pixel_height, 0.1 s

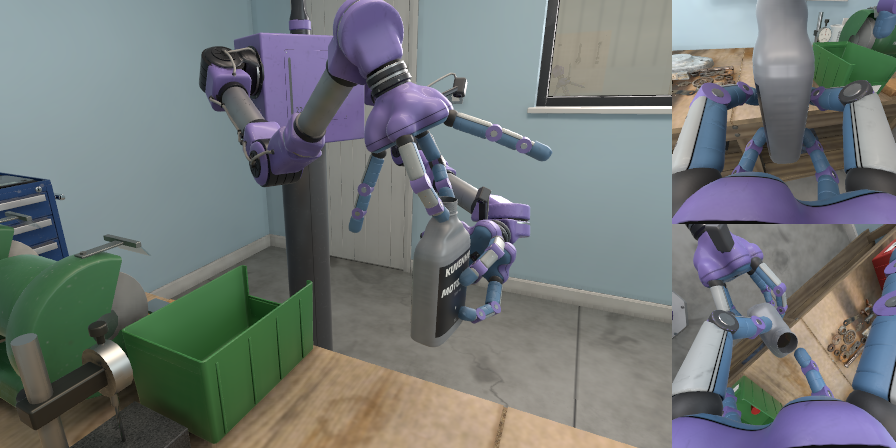R 155 172 608, 41 90 -16, -36 0 -93, 54, tips 0 -37 179, 146 0 158, 0 37 179, -146 0 158. L 171 321 627, -64 17 -75, -61 -70 36, 75, tips 0 48 178, 47 -3 177, 1 -47 178, -49 0 178. Camera 421, -1 31 95, 100 3 0

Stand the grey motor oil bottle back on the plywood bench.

R443202249500500500500t500500500m500500500r500500500 L445286102499500500485t501489496i487514495m489518493r515489495
